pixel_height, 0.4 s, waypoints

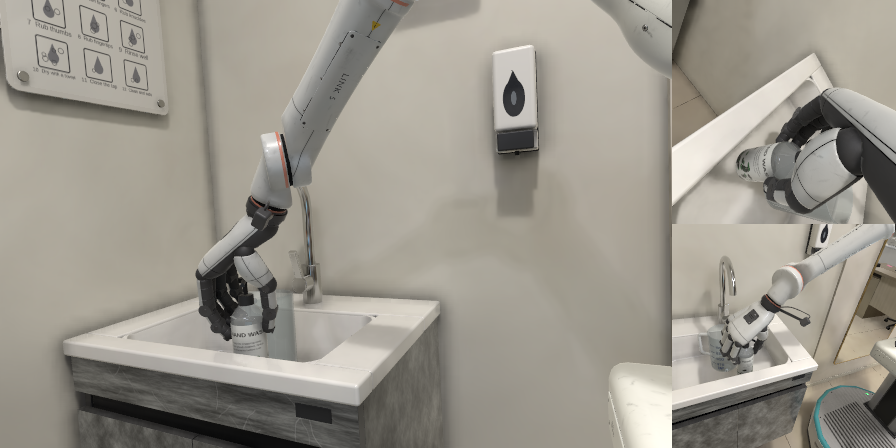R -163 208 729, 16 96 22, -97 11 23, 49, tips 22 32 176, 30 103 178, 5 101 178, -18 95 173, -39 99 155. Camera 350, 0 6 100, 100 6 0

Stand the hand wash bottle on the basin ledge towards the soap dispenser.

R270291202500556499486t502521495i499485497m500492498r500500500l500500500
